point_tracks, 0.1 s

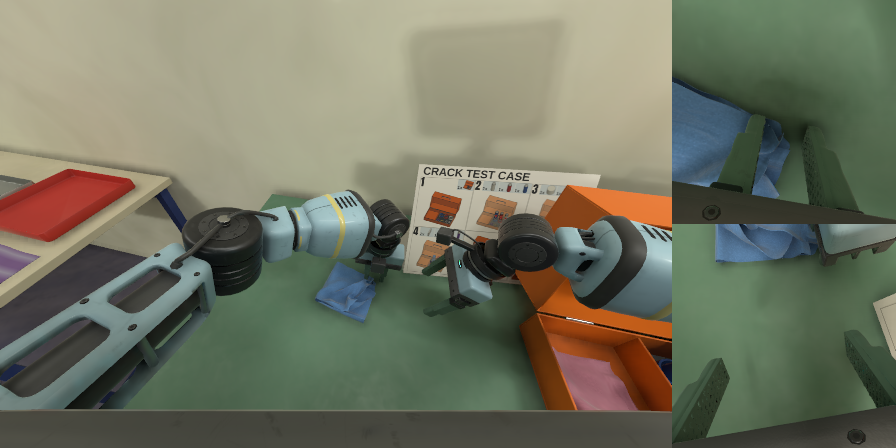R 208 146 496, -42 57 71, 23 -68 69, 90. L 106 143 618, -1 72 70, 98 16 -15, 30. Base. Head 0 44. Camera 550, 0 -72 -70
0: (475.4, 265.3, 0.412)
1: (430.2, 312.8, 0.458)
2: (427.4, 268.6, 0.534)
10: (379.8, 246.7, 0.535)
11: (382.5, 276.4, 0.615)
12: (364.2, 273.0, 0.622)
base: (0.000, 0.000, 0.000)
head: (0.001, 0.769)

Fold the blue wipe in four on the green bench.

10: (381.6, 246.9, 0.534)
11: (384.1, 276.6, 0.614)
12: (365.8, 273.2, 0.622)
head: (0.001, 0.770)
